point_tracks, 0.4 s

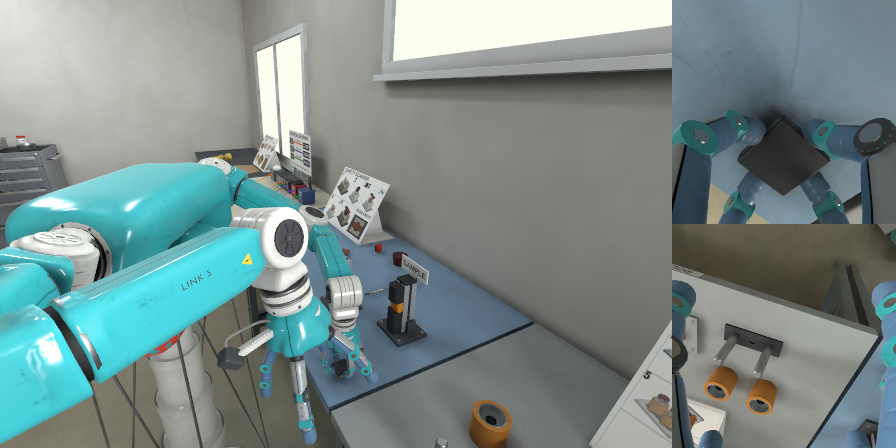R -25 211 446, 24 92 31, 8 -34 94, 126, tips 0 -73 123, 72 0 123, 0 72 123, -72 0 123. L 14 348 821, -2 93 37, 90 -14 40, 35, tips 0 24 123, 24 0 123, 0 -24 123, -24 0 122. Base. Camera 1450, 0 -93 -37
0: (290.7, 305.6, 0.409)
1: (308.0, 432.2, 0.378)
2: (322.4, 344.2, 0.515)
3: (0.000, -0.073, 0.123)
4: (0.072, 0.000, 0.123)
5: (0.000, 0.072, 0.123)
6: (-0.072, 0.000, 0.123)
10: (341.8, 325.3, 0.776)
11: (350.4, 361.7, 0.832)
12: (330.4, 368.7, 0.810)
13: (0.000, 0.024, 0.123)
14: (0.024, 0.000, 0.123)
15: (0.000, -0.024, 0.123)
16: (-0.024, 0.000, 0.122)
base: (0.000, 0.000, 0.000)

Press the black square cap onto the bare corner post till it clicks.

0: (290.6, 305.5, 0.409)
1: (307.9, 432.0, 0.378)
2: (322.3, 344.1, 0.515)
10: (342.0, 322.4, 0.772)
11: (347.7, 360.2, 0.825)
12: (333.4, 365.1, 0.809)
13: (0.000, 0.005, 0.113)
14: (-0.003, 0.000, 0.107)
15: (0.000, 0.004, 0.107)
16: (0.004, 0.000, 0.107)
